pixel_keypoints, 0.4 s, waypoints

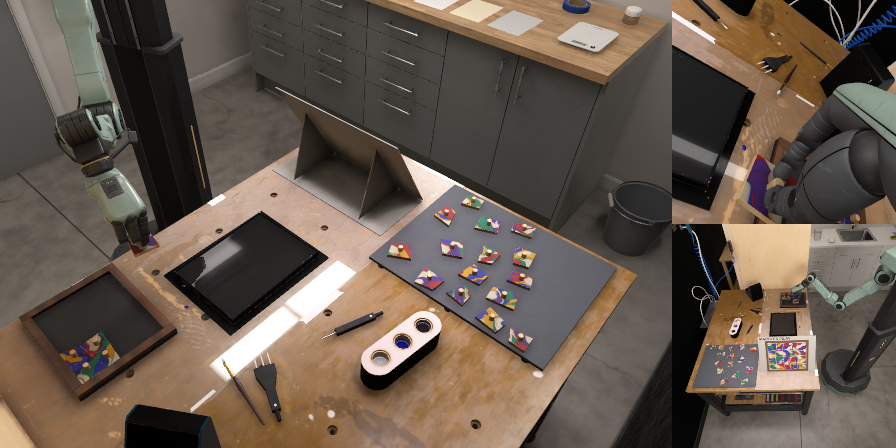R -441 27 1223, 0 72 70, 61 55 -57, 0, tips 19 44 149, 21 72 150, 8 52 86, -13 48 77. Base. Camera 1027, 0 -72 -69

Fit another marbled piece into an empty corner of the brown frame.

R228508468244564470249571470t501502499i500499499m500500500r500500500 B500500500
